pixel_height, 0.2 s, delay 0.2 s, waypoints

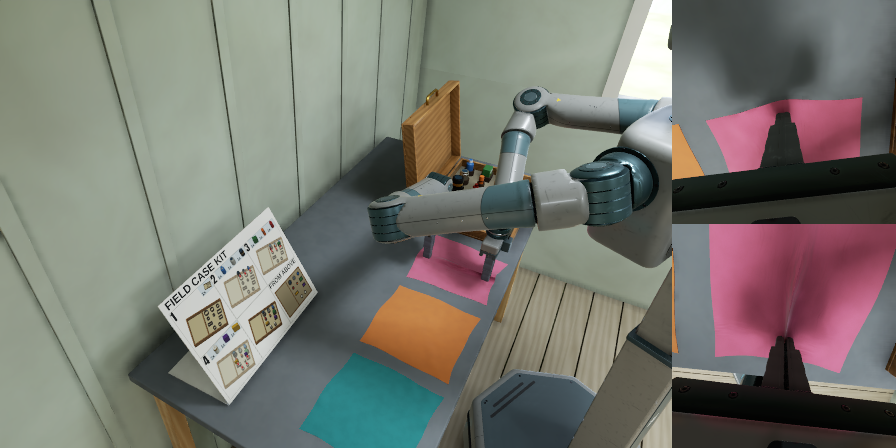R 460 1032 1094, 0 100 0, 53 0 85, 2. L 297 1032 1198, 0 100 0, 53 0 85, 0. Base. Camera 1045, 0 61 80, 100 0 0

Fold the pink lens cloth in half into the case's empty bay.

R485275011501501500501 L427251019501501501520 B500500500
